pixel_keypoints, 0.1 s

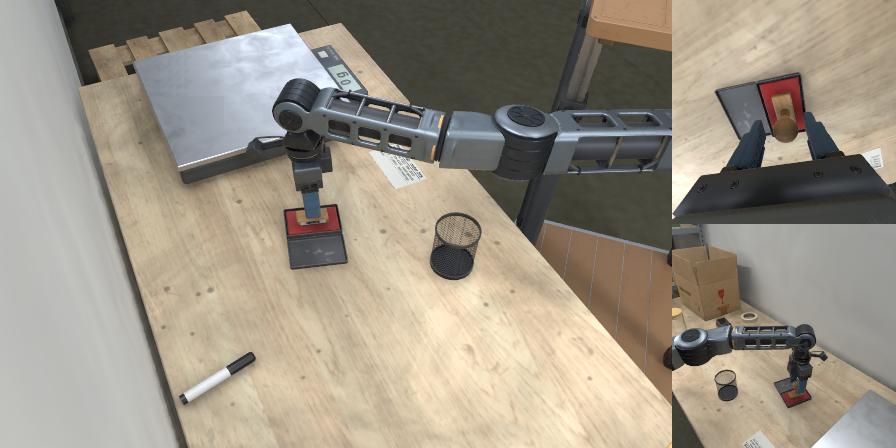R -48 -47 1224, 7 66 75, -13 -74 66, 55. Camera 954, 0 -67 -74

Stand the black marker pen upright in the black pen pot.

R468389497
